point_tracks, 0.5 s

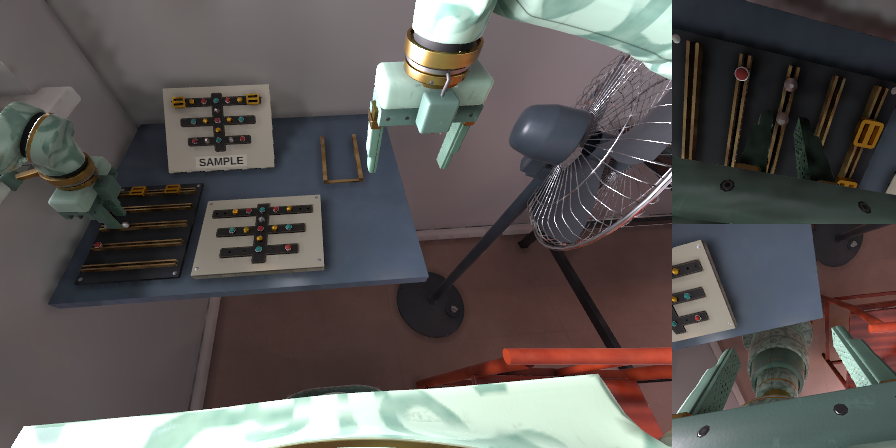R 101 -89 375, 0 56 83, 100 -6 4, 90. L -461 -14 565, -13 55 83, -7 -84 54, 22. Base. Camera 505, 0 -55 -83
0: (433.6, 69.7, 0.275)
1: (368.2, 160.9, 0.373)
2: (446.4, 156.5, 0.377)
10: (76.3, 176.8, 0.465)
11: (117.9, 208.2, 0.576)
12: (110.5, 224.9, 0.553)
base: (0.000, 0.000, 0.000)

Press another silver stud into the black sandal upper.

0: (433.7, 69.8, 0.275)
1: (368.3, 161.0, 0.373)
2: (446.5, 156.6, 0.377)
10: (83.9, 183.8, 0.480)
11: (123.0, 213.1, 0.591)
12: (115.9, 229.5, 0.568)
